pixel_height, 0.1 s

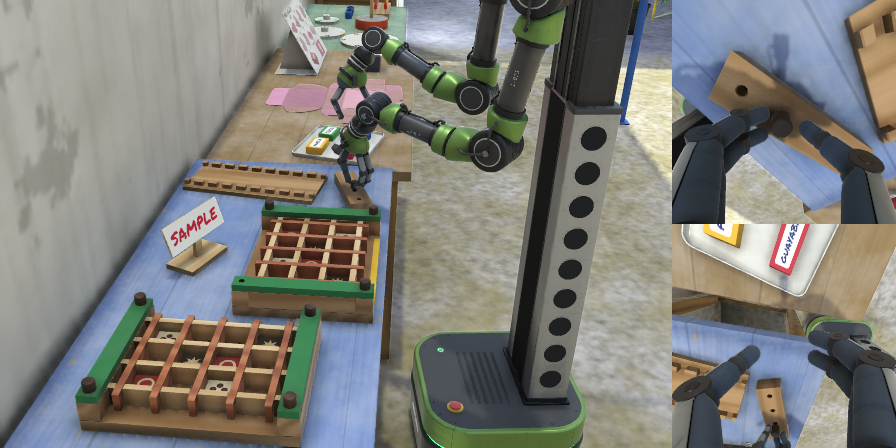R 53 765 2163, 1 100 0, 98 0 18, 48, tips 0 -33 145, 12 32 147, -12 32 147. L 56 850 1862, 0 100 0, -67 0 74, 30, tips 0 24 146, 12 -23 147, -12 -23 146. Base. Camera 914, 0 47 88, 100 -1 0

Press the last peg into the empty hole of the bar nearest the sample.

R351113149500500500501t500501500i500500500m500499500 L353180063500501501490t500495500i500506500m500505500 B500500500
